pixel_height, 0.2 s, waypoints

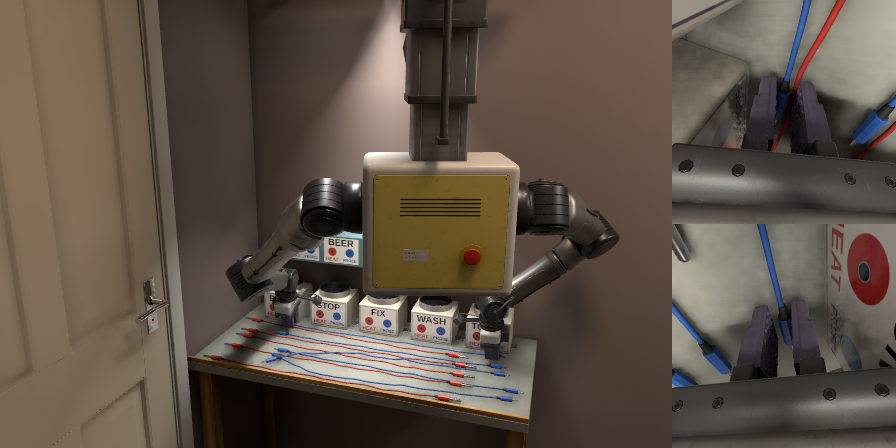R 450 820 1597, 13 97 22, 35 -25 90, 15. L -160 820 1828, 6 96 27, -32 28 -91, 16. Base. Camera 838, 0 26 97, 100 1 0

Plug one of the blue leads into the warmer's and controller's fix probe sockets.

R491353016500500500498 L288322016500500500498 B500500500
